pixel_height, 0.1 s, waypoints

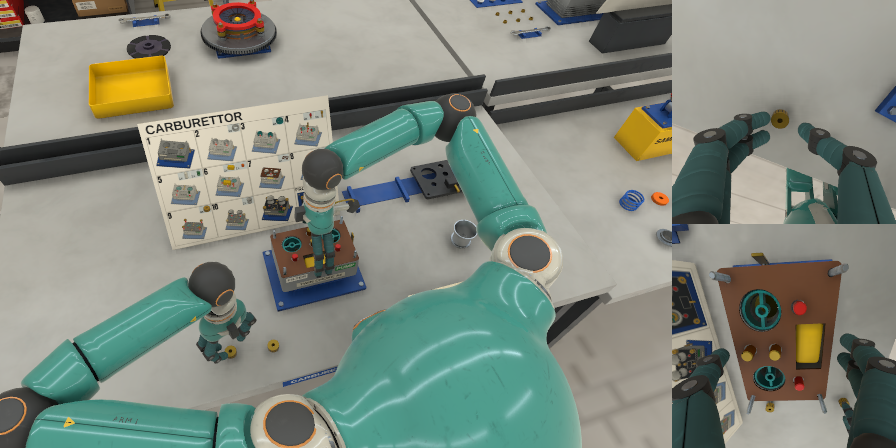R 0 815 556, -4 100 1, 30 2 -95, 122, tips 0 -71 146, 12 69 146, -12 69 147. L -161 886 358, 0 100 -1, 76 1 65, 30, tips 0 24 145, 12 -23 147, -12 -23 146. Base. Camera 932, 5 80 60, 100 -6 0

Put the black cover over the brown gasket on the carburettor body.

R315238132501500499504t500496500i500505500m500505500 L229344041500500500499t500500500i500500500m500500500 B500500500
